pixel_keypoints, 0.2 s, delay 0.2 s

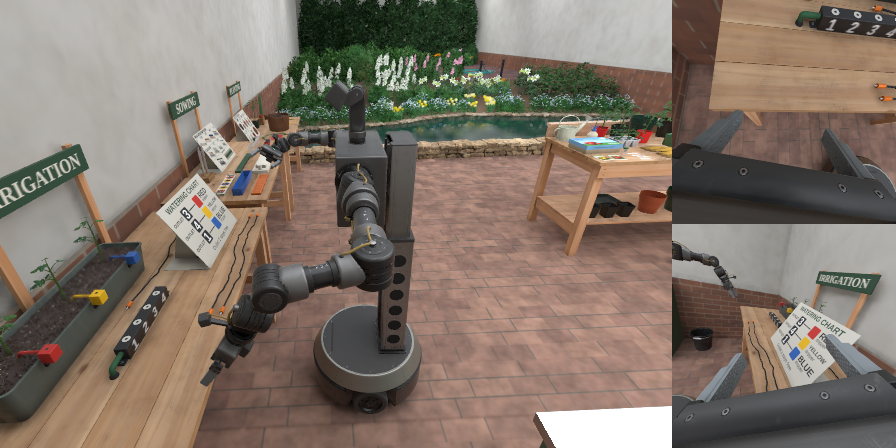R -371 -317 1726, -35 54 -76, -87 -49 6, 110. L -292 337 853, -54 68 49, 18 -48 86, 110. Base. Camera 831, -3 -87 -48

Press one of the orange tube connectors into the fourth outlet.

R437391501437414501415395501 L402663500394670500369735500 B499500366
